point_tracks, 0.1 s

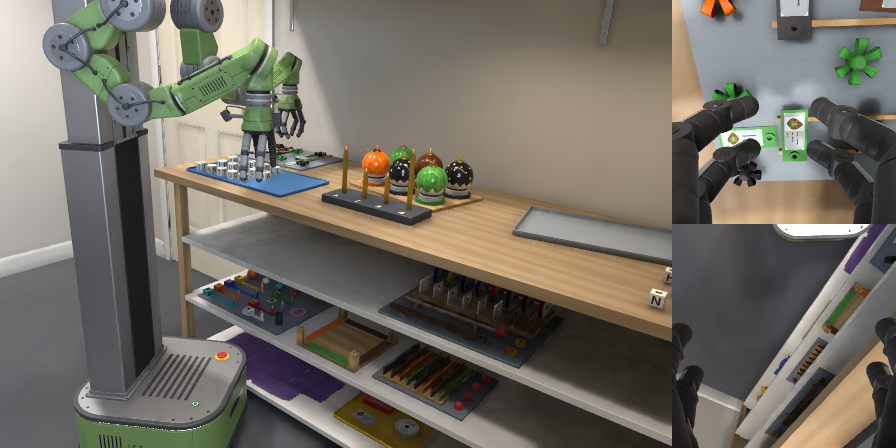R -184 -132 1329, -4 94 33, 11 -32 94, 126, tips 18 -74 147, 18 74 147, -18 74 147, -18 -74 147. L -175 -342 2109, -2 95 32, 67 -22 71, 36, tips 18 26 146, 18 -26 146, -18 -26 146, -18 26 147. Base. Camera 478, 4 -94 -33
0: (257.8, 117.3, 1.289)
1: (250.3, 175.0, 1.260)
2: (265.2, 161.1, 1.397)
3: (0.018, -0.074, 0.147)
4: (0.018, 0.074, 0.147)
5: (-0.018, 0.074, 0.147)
6: (-0.018, -0.074, 0.147)
10: (288.8, 100.8, 2.071)
11: (294.2, 132.2, 2.129)
12: (283.5, 133.8, 2.089)
13: (0.018, 0.026, 0.146)
14: (0.018, -0.026, 0.146)
15: (-0.018, -0.026, 0.146)
16: (-0.018, 0.026, 0.147)
base: (0.000, 0.000, 0.000)

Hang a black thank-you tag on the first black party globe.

0: (257.7, 117.2, 1.289)
1: (250.3, 175.0, 1.260)
2: (265.1, 161.1, 1.397)
10: (280.1, 102.0, 2.110)
11: (285.5, 132.6, 2.170)
12: (275.0, 134.3, 2.129)
